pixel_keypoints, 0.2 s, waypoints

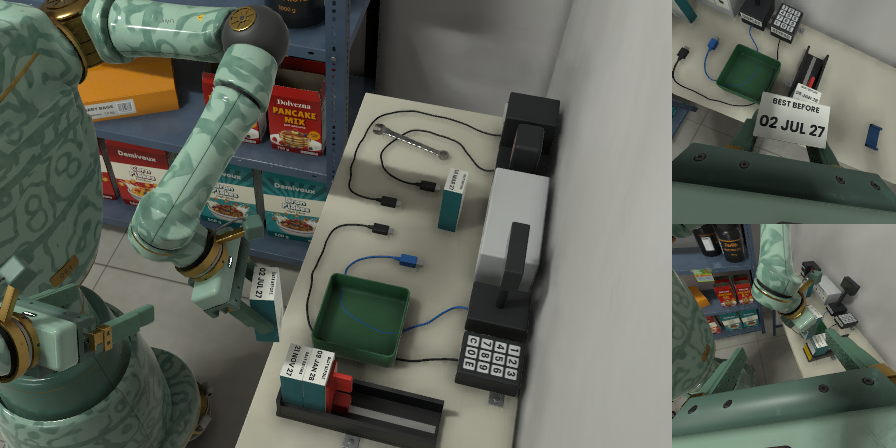R -271 95 904, 48 -22 85, 88 16 -45, 110. L -100 117 1097, 56 55 61, -7 77 -63, 55. Base. Camera 1124, 0 -63 -77

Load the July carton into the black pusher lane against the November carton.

R186671500230602500312635500 L365580504413685500427622497 B500500499
